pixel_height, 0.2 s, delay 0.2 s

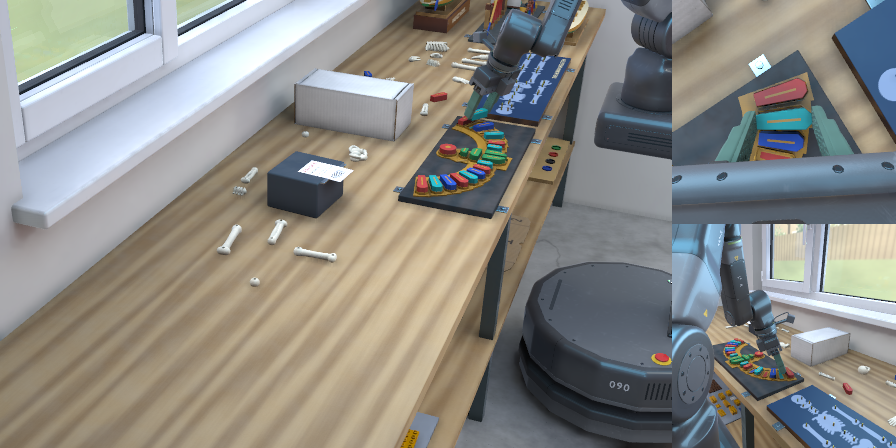R 358 773 2058, -25 93 28, 75 0 66, 55. Base. Camera 833, 2 47 88, 100 -3 0

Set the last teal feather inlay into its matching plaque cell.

R477117040500500500492 B500500500
